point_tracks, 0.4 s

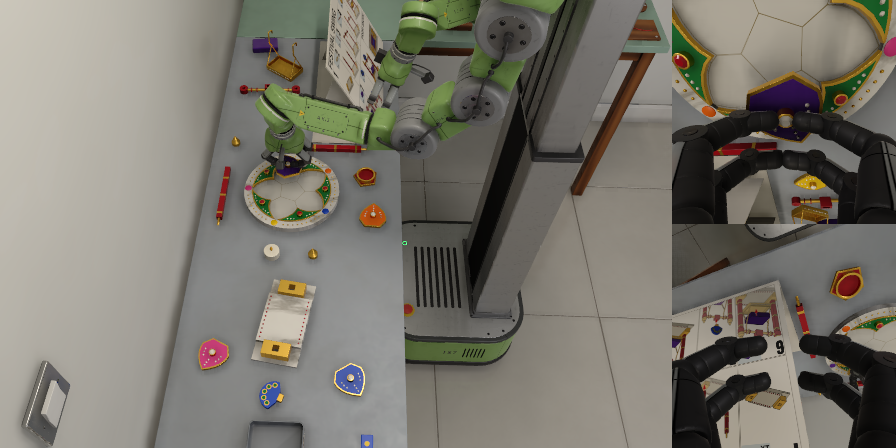R 110 -313 1555, -27 48 84, -32 78 -55, 25, tips 18 -21 130, 18 20 131, -18 20 130, -18 -20 130. L -116 -163 1588, 4 36 93, -99 -10 8, 10, tips 18 14 130, 18 -12 130, -18 -7 127, -18 6 127. Base. Camera 1269, 0 -58 -82
0: (396.4, 62.6, 1.454)
1: (382.0, 90.2, 1.567)
2: (376.9, 102.4, 1.542)
3: (0.018, -0.021, 0.130)
4: (0.018, 0.020, 0.131)
5: (-0.018, 0.020, 0.130)
6: (-0.018, -0.020, 0.130)
10: (283.4, 134.8, 1.476)
11: (283.1, 157.8, 1.589)
12: (294.7, 158.9, 1.587)
13: (0.018, 0.014, 0.130)
14: (0.018, -0.012, 0.130)
15: (-0.018, -0.007, 0.127)
16: (-0.018, 0.006, 0.127)
base: (0.000, 0.000, 0.000)

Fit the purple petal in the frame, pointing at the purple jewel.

0: (400.2, 68.3, 1.482)
1: (385.8, 94.8, 1.595)
2: (381.3, 107.2, 1.570)
4: (0.018, 0.020, 0.130)
5: (-0.018, 0.019, 0.130)
10: (281.2, 135.2, 1.501)
11: (283.0, 157.6, 1.614)
12: (290.7, 158.6, 1.612)
13: (0.018, 0.008, 0.127)
14: (0.018, -0.004, 0.126)
15: (-0.018, -0.005, 0.127)
16: (-0.018, 0.004, 0.126)
